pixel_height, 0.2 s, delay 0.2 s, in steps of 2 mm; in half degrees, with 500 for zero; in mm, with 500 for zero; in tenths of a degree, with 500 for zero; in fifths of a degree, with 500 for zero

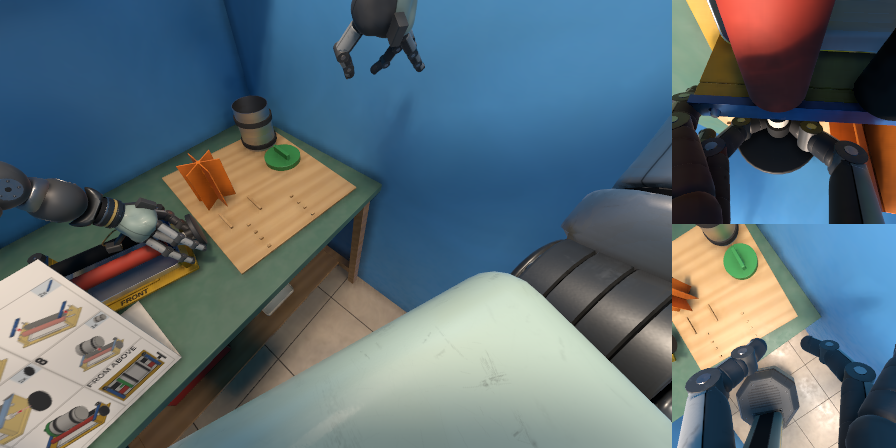R 51 192 493, -15 88 44, 95 0 32, 33, tips 0 -26 145, 23 102 129, 0 24 147, -23 102 130. L -381 518 355, 46 84 30, -54 0 84, 15, tips 0 12 144, 23 -77 145, 0 -21 146, -23 -78 145. Base. Head -27 54. Camera 1412, 0 81 59, 100 0 0

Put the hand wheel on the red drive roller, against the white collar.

R363067610500500500499t500499500i500500500m500499500r500499501 L183231447500500500486t500465477i500501501m500554456r500500500 B500500500
